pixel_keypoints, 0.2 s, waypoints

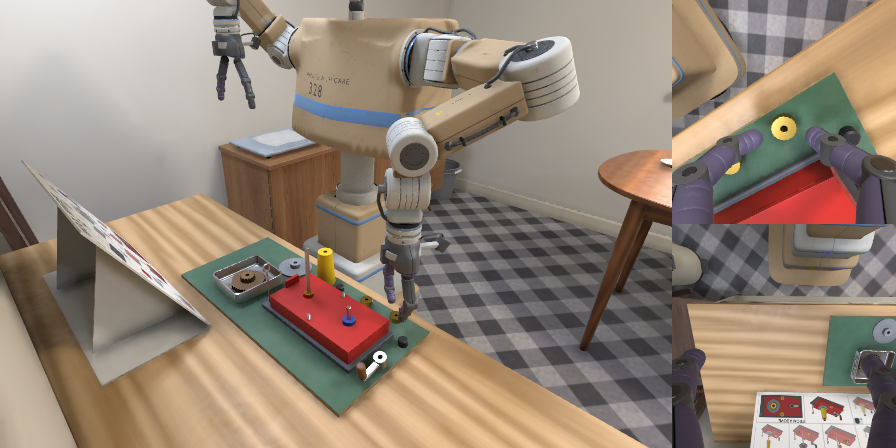R -251 -313 989, 1 88 47, 68 34 -65, 126, tips 0 -74 146, 0 74 147. L 114 152 739, 1 88 47, 25 45 -86, 35, tips 0 26 146, 0 -26 146. Base. Camera 522, 0 -88 -47

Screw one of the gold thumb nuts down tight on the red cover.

R393234500385307500415318500i500500500 L564549510565645506553614512t500501500i500500500 B500500500
